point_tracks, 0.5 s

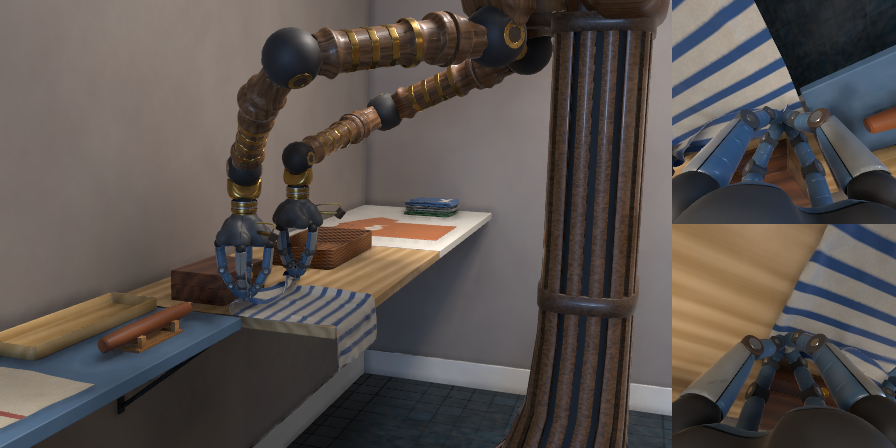R -100 111 2061, -2 99 16, -72 10 -68, 1, tips 0 -8 179, 13 1 181, -1 13 181, -10 0 181. L -211 153 1844, -2 99 16, -3 16 -99, 1, tips 0 10 178, 12 -3 179, 1 -10 178, -10 1 178. Base. Camera 494, 1 -99 -16
0: (296.6, 220.3, 2.042)
1: (299.3, 265.8, 2.068)
2: (293.0, 266.9, 2.054)
3: (0.000, -0.008, 0.179)
4: (0.013, 0.001, 0.181)
5: (-0.001, 0.013, 0.181)
6: (-0.010, 0.000, 0.181)
10: (243.3, 238.0, 1.825)
11: (242.7, 290.4, 1.834)
12: (244.0, 288.3, 1.854)
13: (0.000, 0.010, 0.178)
14: (0.012, -0.003, 0.179)
15: (0.001, -0.010, 0.178)
16: (-0.010, 0.001, 0.178)
base: (0.000, 0.000, 0.000)

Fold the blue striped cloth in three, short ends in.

0: (311.5, 181.1, 2.032)
1: (315.2, 227.4, 2.056)
2: (308.5, 228.1, 2.046)
3: (0.000, 0.023, 0.157)
4: (-0.032, 0.000, 0.144)
5: (0.000, -0.033, 0.144)
6: (0.034, 0.000, 0.143)
10: (263.5, 192.0, 1.807)
11: (264.2, 245.1, 1.815)
12: (264.5, 243.6, 1.835)
13: (0.000, -0.018, 0.159)
14: (-0.029, 0.000, 0.146)
15: (0.000, 0.029, 0.147)
16: (0.029, 0.000, 0.146)
